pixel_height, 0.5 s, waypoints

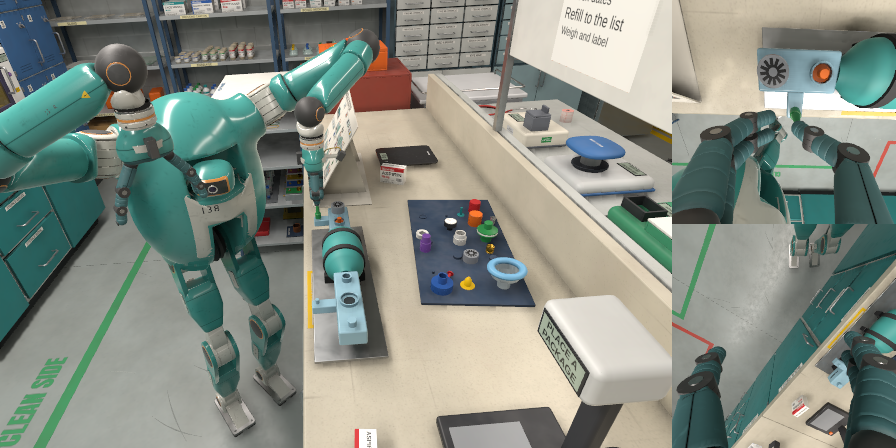R -335 369 669, 0 100 0, 76 0 65, 126, tips 0 -75 146, 12 74 147, -12 74 147. L -77 552 992, 0 100 0, 4 0 -100, 17, tips 0 17 144, 12 -17 146, -12 -18 146. Base. Camera 694, -2 54 84, 100 5 0

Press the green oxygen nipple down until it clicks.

R162201324500500500500 L316201127501500500504t500504503i500501500m500500500 B500500500
